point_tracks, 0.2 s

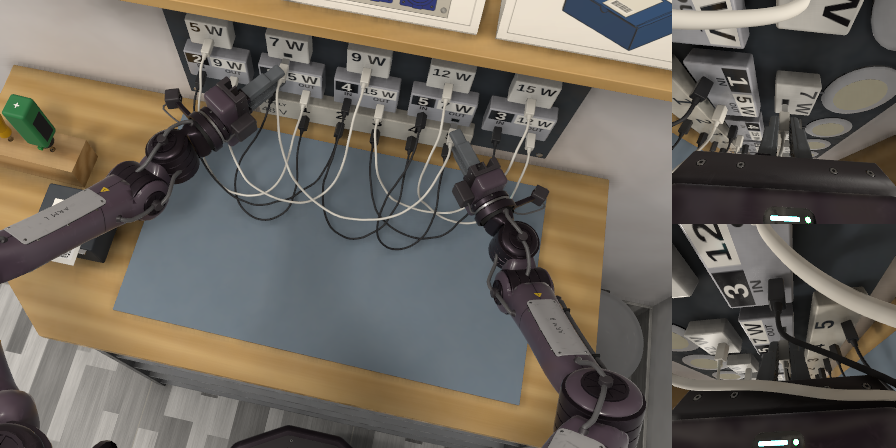R 206 -143 1155, -39 -86 33, -1 36 93, 13. L -96 -234 1081, 74 -63 25, 1 -36 -93, 13. Base. Camera 1202, 0 -36 -93
0: (487.4, 198.8, 1.116)
1: (456.9, 134.6, 1.140)
2: (453.5, 143.8, 1.171)
10: (216.8, 121.4, 1.051)
11: (274.3, 71.1, 1.066)
12: (275.9, 82.6, 1.096)
base: (0.000, 0.000, 0.000)

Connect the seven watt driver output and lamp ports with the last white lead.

0: (488.0, 196.0, 1.118)
1: (456.9, 133.8, 1.148)
2: (454.8, 139.4, 1.167)
10: (217.9, 118.4, 1.053)
11: (275.6, 70.6, 1.073)
12: (276.6, 77.6, 1.092)
